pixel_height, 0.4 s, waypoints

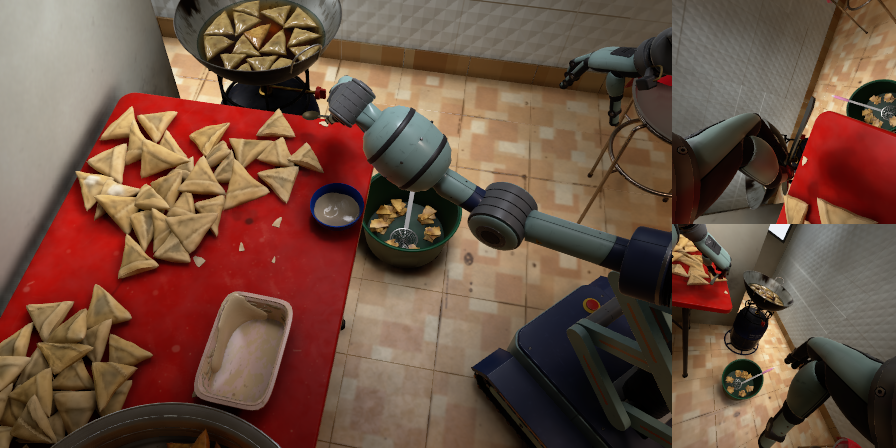R 466 808 804, 0 100 0, -56 0 83, 96, tips 15 -12 123, 21 106 124, 4 106 125, -13 107 122. L -11 903 860, -48 84 25, -46 0 -89, 0, tips 15 -38 124, 16 -55 126, 7 -43 70, -10 -41 62. Camera 988, 0 83 55, 100 0 0

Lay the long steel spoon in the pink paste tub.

R589100180t500500500 L315147110500453497500t501496499i501504499m500500500r500500500
